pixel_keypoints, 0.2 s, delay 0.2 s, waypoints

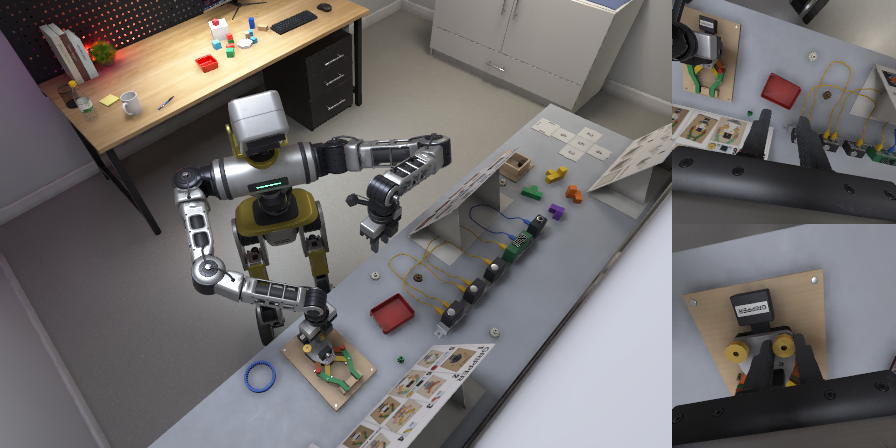R -46 340 1333, 5 62 78, 68 -59 43, 25. L 118 52 1178, 5 62 78, 69 -58 43, 31. Base. Camera 1303, -5 -63 -78

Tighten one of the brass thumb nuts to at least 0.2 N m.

R481637500481666505487662494 L544485500548519500536536500 B500500500
